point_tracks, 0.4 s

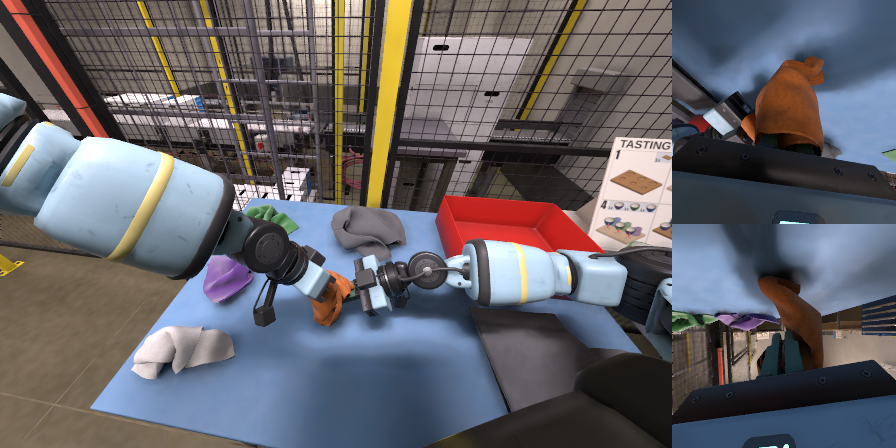R -12 160 491, -90 35 26, 11 76 -64, 5. L -16 136 461, 46 52 71, -70 -27 66, 14. Base. Head -14 40. Camera 519, 0 -76 -65
0: (381.7, 280.7, 0.459)
1: (328.9, 290.7, 0.498)
2: (330.0, 301.6, 0.483)
10: (292.4, 266.4, 0.375)
11: (321.9, 285.2, 0.472)
12: (333.2, 292.8, 0.450)
base: (0.000, 0.000, 0.000)
head: (-0.249, 0.702)

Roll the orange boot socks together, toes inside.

0: (391.0, 301.0, 0.450)
1: (336.7, 308.2, 0.492)
2: (337.4, 317.7, 0.479)
10: (302.0, 287.0, 0.373)
11: (330.9, 302.9, 0.467)
12: (341.1, 311.2, 0.446)
